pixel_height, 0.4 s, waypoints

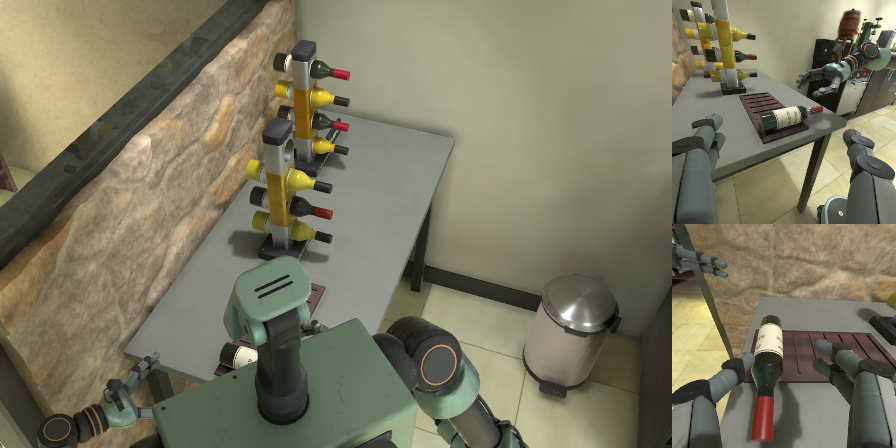R -99 1216 857, -83 41 38, 36 -11 93, 64, tips 0 -41 145, 12 40 147, -12 40 147. L -349 1193 750, 76 19 63, 64 -1 -77, 126, tips 0 75 145, 12 -74 147, -12 -74 147. Base. Camera 1327, 0 70 72, 100 0 0

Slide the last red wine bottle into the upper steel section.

R284360089499499500501t500500500i500500500m500500500 L169383134500500500500 B500500500
